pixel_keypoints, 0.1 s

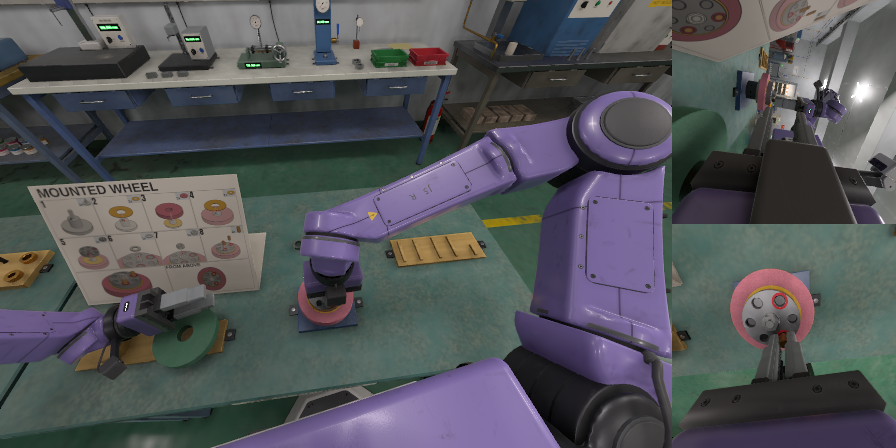R -6 152 477, 0 64 77, 99 -13 11, 11. L -269 148 470, 94 -26 22, 0 -64 -77, 32. Base. Head -14 50. Camera 583, 0 -64 -77

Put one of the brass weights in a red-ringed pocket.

R495570510491613509501610508 L301638500 B500500500
